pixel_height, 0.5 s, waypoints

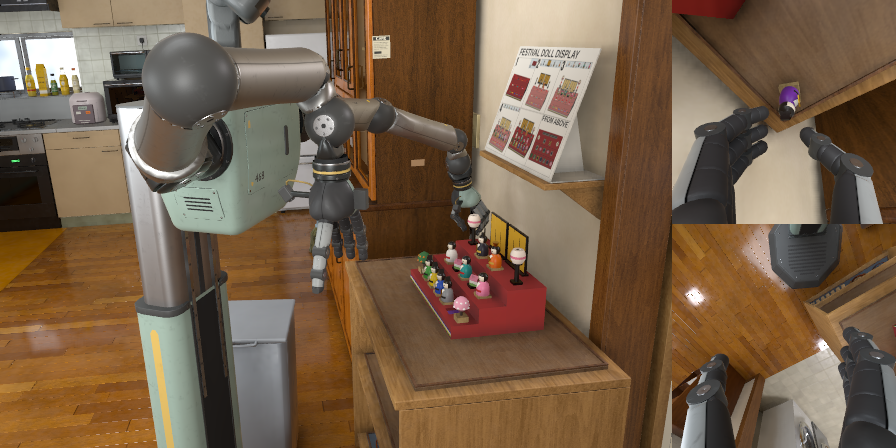R -15 357 902, 0 100 0, 36 0 93, 126, tips 0 -75 145, 23 74 147, 0 74 147, -23 74 147. L 420 610 1835, 24 96 14, -80 12 58, 36, tips 0 28 145, 23 -26 147, 0 -26 146, -23 -26 146. Base. Camera 727, -1 30 95, 100 4 0

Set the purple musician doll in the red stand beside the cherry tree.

R335264370500500500500 L470235085500500500501t500499500i500502500m500500500r500500500 B500500500
